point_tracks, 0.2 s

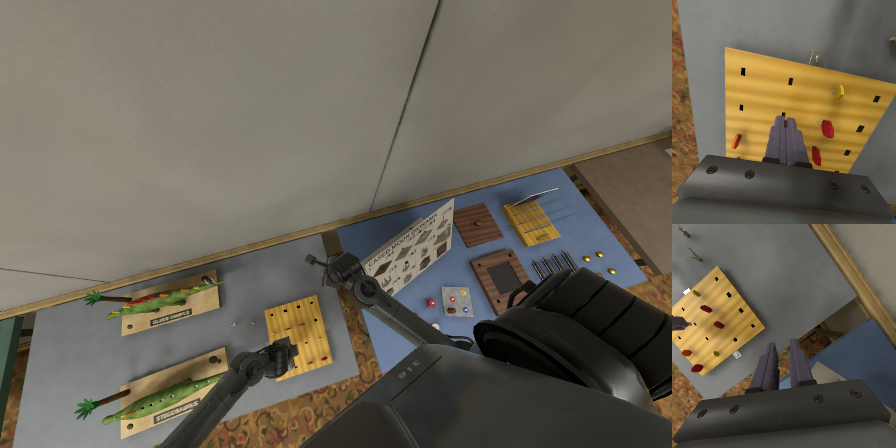R -36 183 794, -29 30 91, 19 -91 36, 18. L -173 466 832, 0 36 93, -29 -89 34, 3. Base. Camera 994, 0 -36 -93
0: (334.6, 271.0, 0.685)
1: (323.7, 280.0, 0.787)
2: (325.9, 269.2, 0.800)
10: (281.2, 354.5, 0.720)
11: (287.8, 345.0, 0.836)
12: (289.1, 351.8, 0.828)
base: (0.000, 0.000, 0.000)

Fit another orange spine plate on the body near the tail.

0: (334.7, 271.0, 0.685)
1: (323.7, 280.0, 0.787)
2: (325.9, 269.2, 0.801)
10: (278.0, 357.0, 0.685)
11: (285.4, 347.2, 0.801)
12: (286.6, 353.5, 0.794)
